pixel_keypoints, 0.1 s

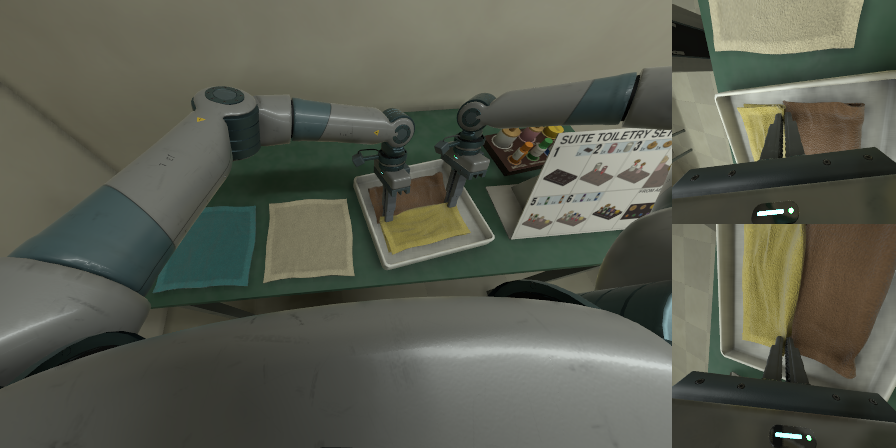R 351 -68 717, 9 74 67, -22 -64 73, 6. L 154 -24 696, 9 74 67, -23 -64 73, 5. Base. Head -7 63. Camera 645, 0 -45 -89

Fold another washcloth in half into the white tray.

R623413500617471492609460508 L553435500548480509553494491 B500500500
